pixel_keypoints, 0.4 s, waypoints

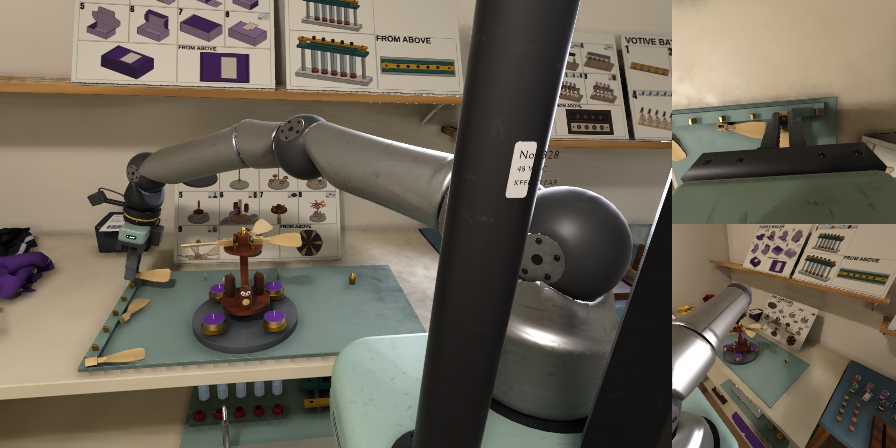R -430 101 893, -29 91 31, -15 -36 92, 11. Camera 1295, 4 -93 -36

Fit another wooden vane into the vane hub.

R308397415297486431305480426
